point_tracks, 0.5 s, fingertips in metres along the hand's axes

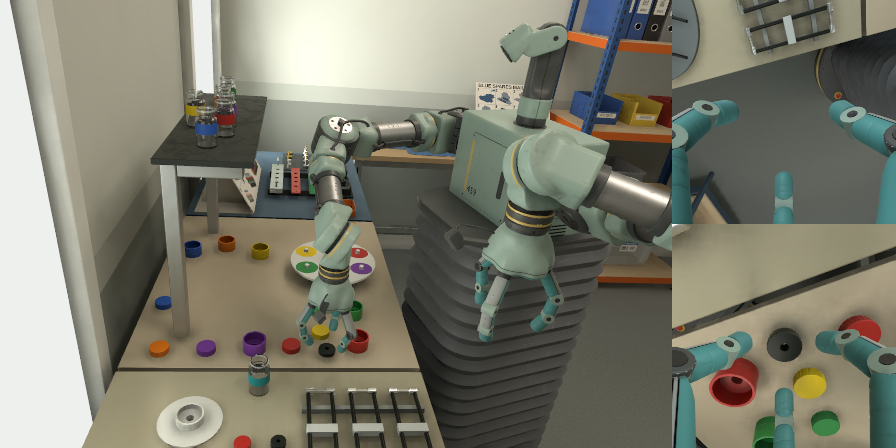R -16 235 1042, -7 89 45, -70 -37 61, 62, tips 0 -38 146, 34 19 147, -34 20 146. L 245 136 736, -7 89 44, -34 -44 83, 85, tips 0 50 147, 44 -25 147, -44 -25 147. Base. Camera 1539, 7 -89 -44
0: (331.4, 288.1, 0.988)
1: (341.2, 345.9, 1.017)
2: (314.1, 326.1, 1.067)
3 thumb: (0.000, -0.038, 0.146)
4 index: (0.034, 0.019, 0.147)
5 middle: (-0.034, 0.020, 0.146)
10: (520.0, 244.1, 0.682)
11: (480.3, 295.4, 0.779)
12: (524.1, 337.7, 0.692)
13 thumb: (0.000, 0.050, 0.147)
14 index: (0.044, -0.025, 0.147)
15 middle: (-0.044, -0.025, 0.147)
base: (0.000, 0.000, 0.000)

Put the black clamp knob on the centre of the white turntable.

0: (330.0, 299.0, 1.000)
1: (336.8, 353.8, 1.034)
2: (315.7, 338.2, 1.073)
3 thumb: (0.000, -0.031, 0.146)
4 index: (0.024, 0.014, 0.147)
5 middle: (-0.026, 0.016, 0.146)
10: (520.2, 244.5, 0.682)
11: (480.3, 295.6, 0.779)
12: (524.4, 338.3, 0.692)
13 thumb: (0.000, 0.051, 0.146)
14 index: (0.044, -0.026, 0.146)
15 middle: (-0.044, -0.026, 0.146)
